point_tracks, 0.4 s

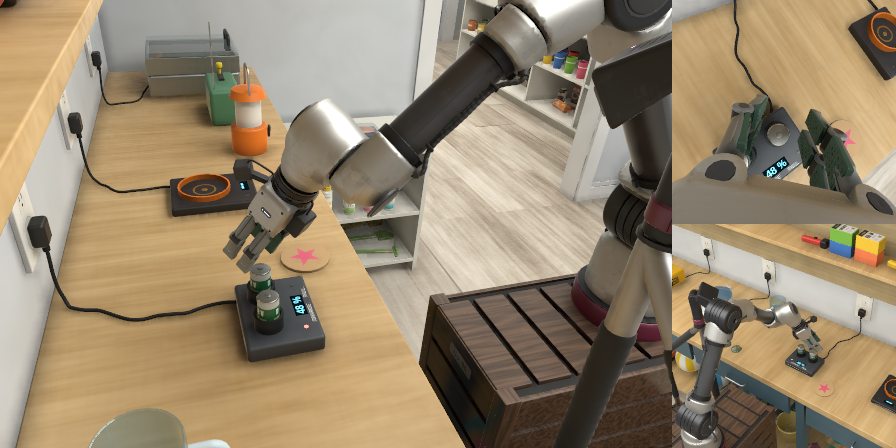R -129 34 830, -48 57 67, 53 -43 73, 52. Camera 596, 4 -85 -52
0: (283.7, 198.7, 0.749)
1: (236.8, 255.5, 0.803)
2: (266.5, 234.2, 0.856)

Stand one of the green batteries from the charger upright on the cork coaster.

0: (284.7, 218.2, 0.767)
1: (238.8, 272.5, 0.821)
2: (267.7, 250.5, 0.874)
